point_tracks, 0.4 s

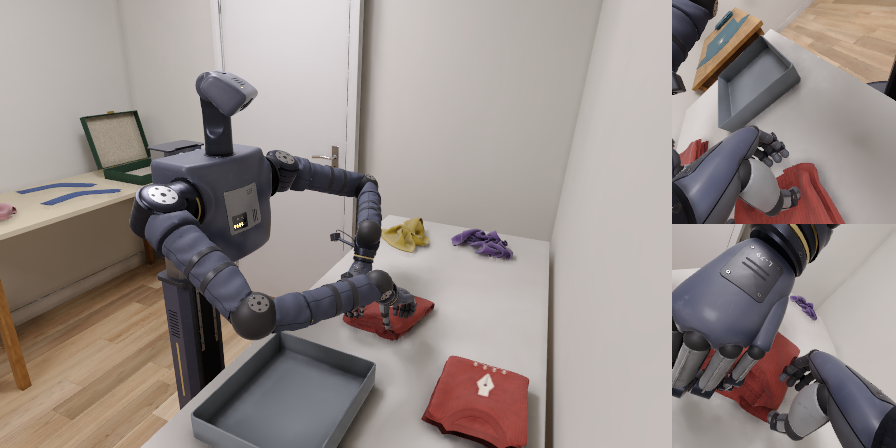R 158 263 1207, 7 87 49, 54 -45 71, 44, tips 15 18 124, 21 76 126, 4 77 126, -13 77 122, -28 78 109. L 48 239 1266, 6 86 50, 43 -48 77, 44, tips 15 -18 124, 21 -76 125, 4 -76 125, -13 -77 121, -27 -79 110. Base. Camera 742, 2 -93 -36
0: (391.2, 283.2, 1.148)
1: (386.4, 324.7, 1.185)
2: (396.6, 310.9, 1.230)
3: (0.015, 0.018, 0.124)
4: (0.021, 0.076, 0.126)
5: (0.004, 0.077, 0.126)
6: (-0.013, 0.077, 0.122)
7: (-0.028, 0.078, 0.109)
10: (349.8, 271.8, 1.206)
11: (355.7, 298.2, 1.291)
12: (347.0, 311.8, 1.242)
13: (0.015, -0.018, 0.124)
14: (0.021, -0.076, 0.125)
15: (0.004, -0.076, 0.125)
16: (-0.013, -0.077, 0.121)
17: (-0.027, -0.079, 0.110)
base: (0.000, 0.000, 0.000)

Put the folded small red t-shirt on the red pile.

0: (391.9, 293.3, 1.156)
1: (387.0, 334.6, 1.191)
2: (397.0, 320.6, 1.237)
3: (0.015, 0.017, 0.124)
5: (0.004, 0.077, 0.125)
10: (349.1, 279.6, 1.220)
11: (355.9, 306.1, 1.302)
12: (345.8, 319.2, 1.254)
13: (0.015, -0.017, 0.124)
14: (0.021, -0.077, 0.125)
17: (-0.027, -0.079, 0.109)
base: (0.000, 0.000, 0.001)
